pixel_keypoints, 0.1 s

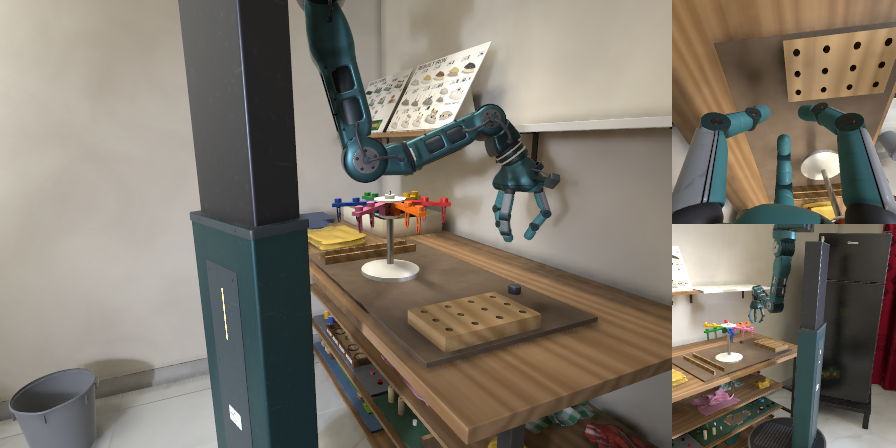R 384 18 831, 2 98 21, -97 -3 26, 39, tips 0 -28 152, 24 14 153, -24 14 152. Base. Camera 401, -3 -98 -21

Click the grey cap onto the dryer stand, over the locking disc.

R680450550689529552664528545i500500500m500500500 B500500500
